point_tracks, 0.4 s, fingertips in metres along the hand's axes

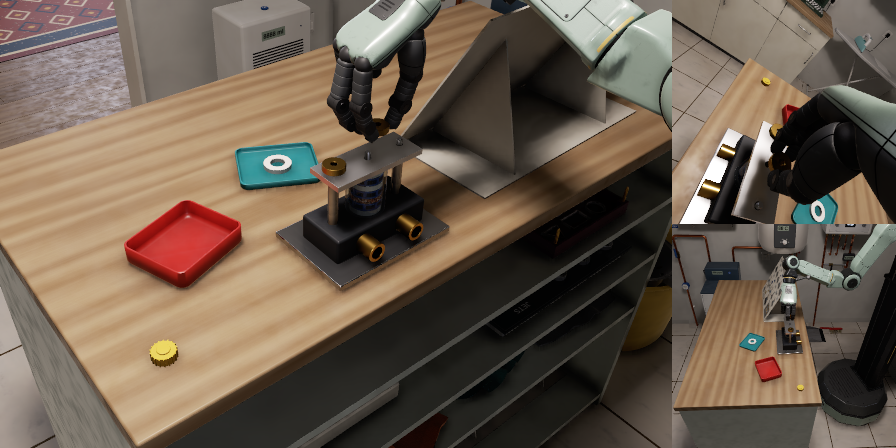R 53 -128 890, -2 78 62, -87 30 -40, 20, tips 19 36 148, 31 73 150, 8 76 150, -13 52 67. Camera 628, 2 -78 -62
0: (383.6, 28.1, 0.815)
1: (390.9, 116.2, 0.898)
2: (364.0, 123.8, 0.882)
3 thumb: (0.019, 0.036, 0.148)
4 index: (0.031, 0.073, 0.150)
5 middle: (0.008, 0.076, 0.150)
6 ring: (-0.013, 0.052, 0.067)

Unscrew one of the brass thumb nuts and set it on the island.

0: (336.0, 45.2, 0.777)
1: (343.7, 139.0, 0.853)
2: (323.6, 140.9, 0.849)
3 thumb: (0.022, 0.058, 0.141)
4 index: (0.029, 0.062, 0.146)
5 middle: (0.008, 0.065, 0.146)
